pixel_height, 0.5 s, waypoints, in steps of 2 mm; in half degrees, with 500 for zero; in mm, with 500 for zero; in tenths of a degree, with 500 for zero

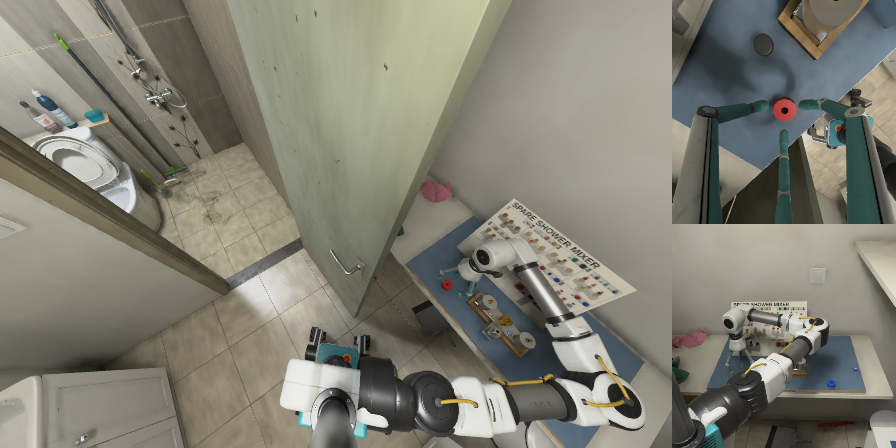R 463 910 260, 0 100 0, -72 0 -70, 53, tips 0 -33 199, 28 16 199, -29 17 200. Base. Camera 1828, -1 86 51, 100 1 0

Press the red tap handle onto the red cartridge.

R446284443500499500487t500506500i494497500m508495500 B500500500
